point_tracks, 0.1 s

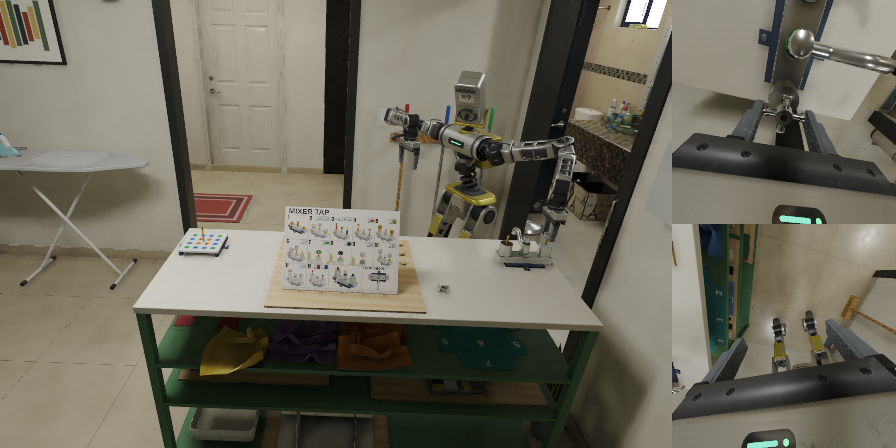R 351 -297 2134, -3 90 44, -43 -41 80, 110. L 864 45 1768, -3 90 44, 2 -44 90, 55. Base. Camera 927, 3 -90 -44
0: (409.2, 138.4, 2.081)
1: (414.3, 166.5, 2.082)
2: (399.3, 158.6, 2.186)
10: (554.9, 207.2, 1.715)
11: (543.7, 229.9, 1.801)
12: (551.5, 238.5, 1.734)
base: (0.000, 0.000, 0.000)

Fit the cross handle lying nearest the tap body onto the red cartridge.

0: (409.2, 138.4, 2.081)
1: (414.2, 166.5, 2.082)
2: (399.3, 158.6, 2.186)
10: (554.7, 207.5, 1.716)
11: (543.9, 230.7, 1.799)
12: (550.9, 238.4, 1.739)
